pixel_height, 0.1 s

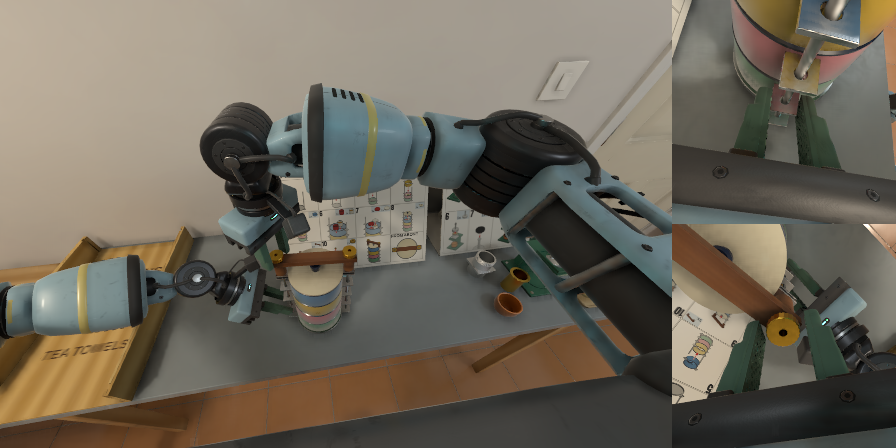R -109 323 246, -1 100 0, -51 -1 -86, 34. L -118 517 246, 76 65 7, 9 0 -100, 22. Base. Head -7 45. Camera 568, 0 71 71, 100 0 0

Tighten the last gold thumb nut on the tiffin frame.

R275254244500499500501 L286303050500499500478 B500500500
